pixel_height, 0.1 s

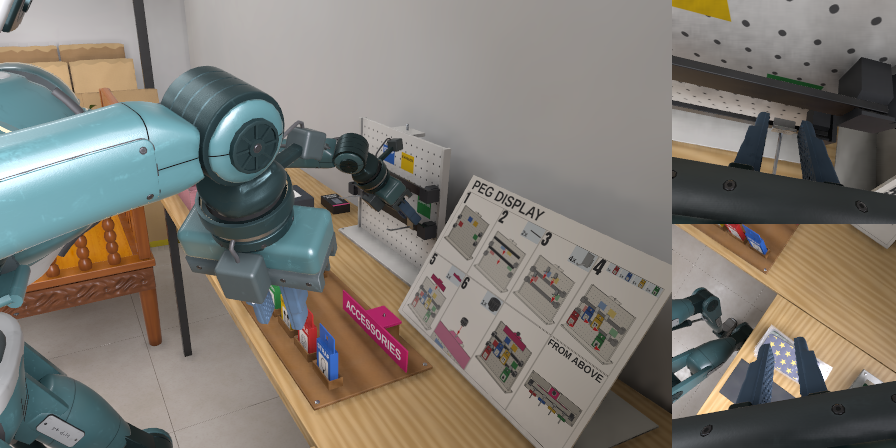R -50 266 423, 10 91 40, 96 1 -28, 22. L 155 433 1063, 61 73 31, 45 0 -89, 30. Base. Camera 574, 0 39 92, 100 0 0

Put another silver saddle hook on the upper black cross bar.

R280310308 L408214142500500500506 B500500500
